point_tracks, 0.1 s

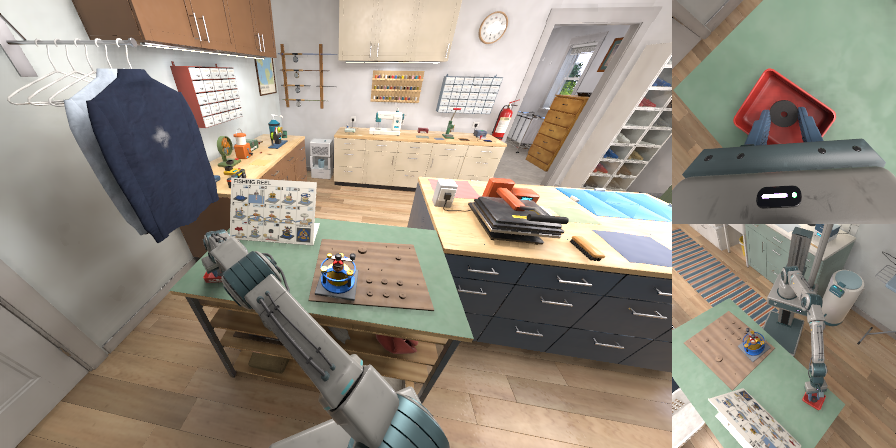R -465 191 912, -32 59 74, 72 -36 60, 39. Base. Camera 1538, 1 -83 -56
0: (218.8, 255.5, 0.823)
1: (213.1, 273.4, 0.894)
2: (228.0, 266.4, 0.929)
base: (0.000, 0.000, 0.000)

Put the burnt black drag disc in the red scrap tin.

0: (219.1, 255.3, 0.823)
1: (211.4, 274.1, 0.890)
2: (230.1, 265.3, 0.934)
